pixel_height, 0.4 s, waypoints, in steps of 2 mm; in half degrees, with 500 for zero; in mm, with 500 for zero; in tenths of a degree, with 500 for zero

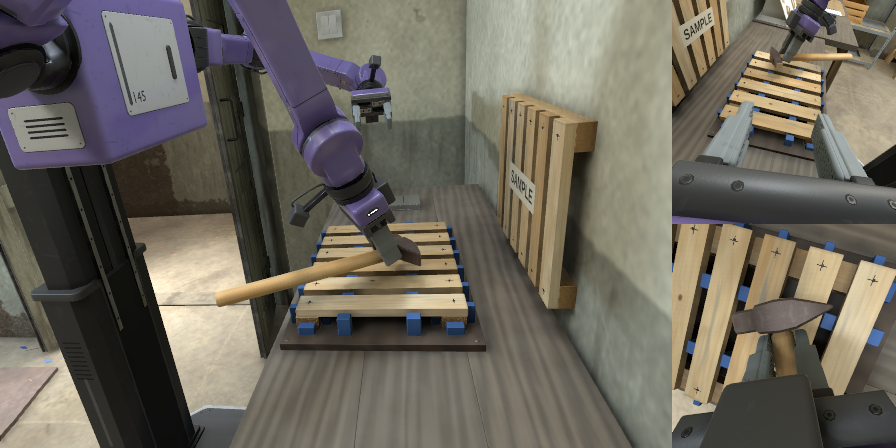R 51 291 611, 35 91 24, 35 11 -93, 24. L 71 149 988, -4 37 -93, -100 0 4, 60. Base. Camera 1193, -4 36 93, 100 10 0

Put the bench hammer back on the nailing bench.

R412279451500519500476 L372122522500500500500 B500500500
